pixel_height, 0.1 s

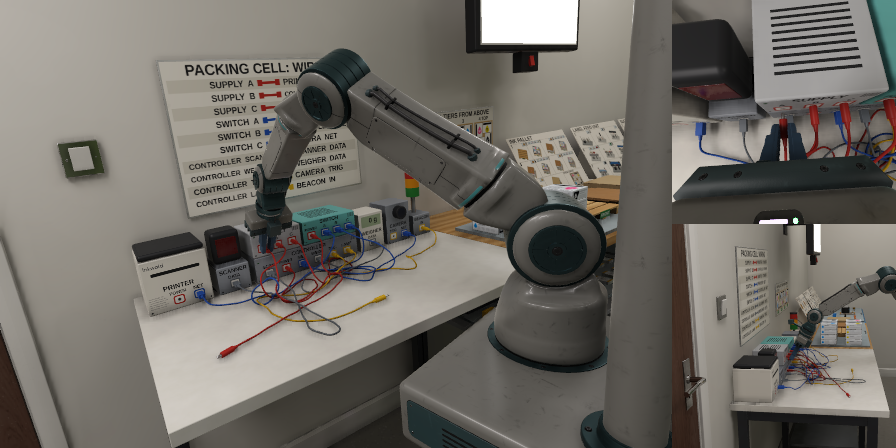R -219 304 1013, -26 87 42, 86 0 52, 10. Base. Camera 415, -3 25 97, 99 10 0

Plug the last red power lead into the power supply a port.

R265246111500500500490 B500500500
